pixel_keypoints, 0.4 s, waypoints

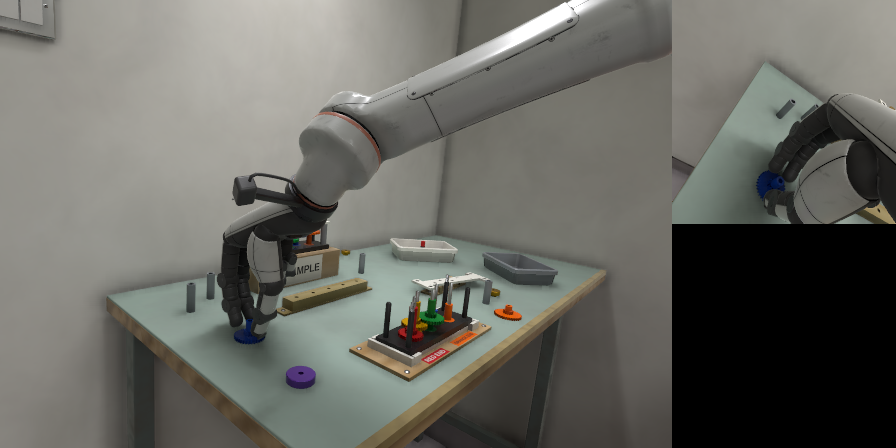R -119 132 572, -11 97 21, -66 -23 71, 20, tips 21 46 177, 33 87 178, 9 87 178, -14 57 94, -30 55 84. Base. Camera 1065, 7 -98 -17

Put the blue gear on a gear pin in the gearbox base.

R421515500419643509410633491t500508500i501491500m500492500r500500500l500500500 B500500500
